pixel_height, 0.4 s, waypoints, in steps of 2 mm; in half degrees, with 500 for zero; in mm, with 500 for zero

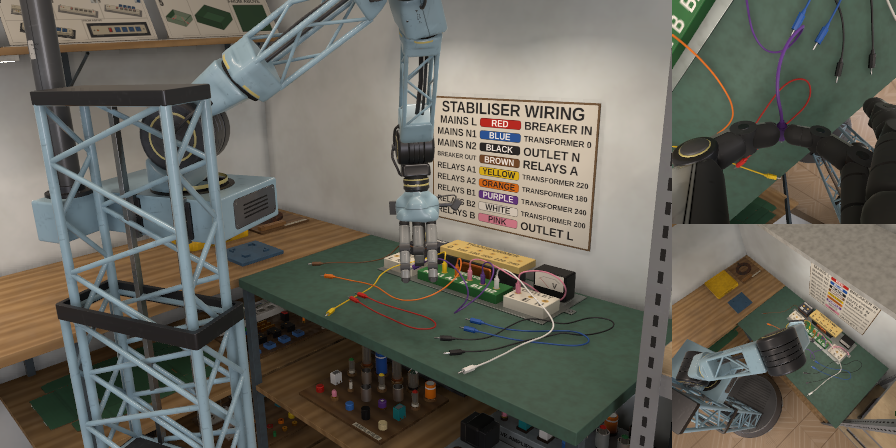R 175 524 1383, 2 100 -9, -14 -9 -99, 3, tips 0 -17 159, 30 96 175, 0 10 160, -30 96 176. Camera 1505, -1 29 96, 100 5 0

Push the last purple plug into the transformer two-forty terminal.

R459240505498487449497t500515491i500503499m500479486r500503499
